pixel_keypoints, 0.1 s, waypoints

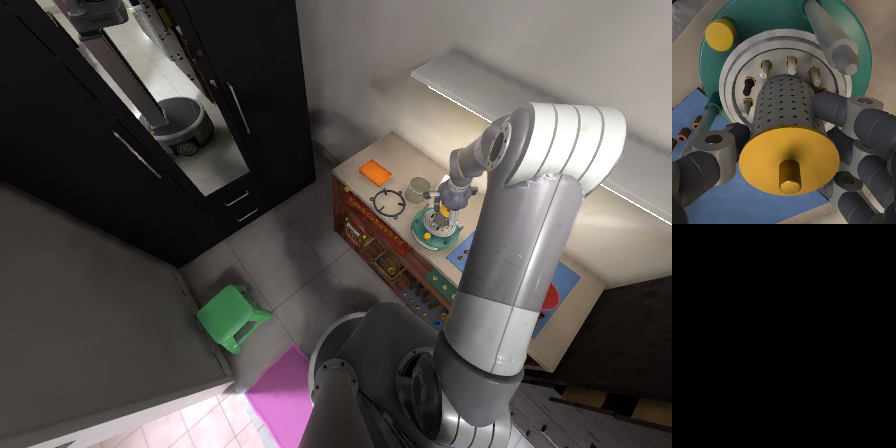R 428 -41 880, 21 48 85, 6 -88 48, 52, tips 0 -36 175, 30 28 177, 0 40 179, -30 28 177. Base. Camera 905, 0 -48 -88

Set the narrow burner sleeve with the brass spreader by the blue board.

R619453485613490490609471483t500510498i500499500m500486498r500499500 B500500500
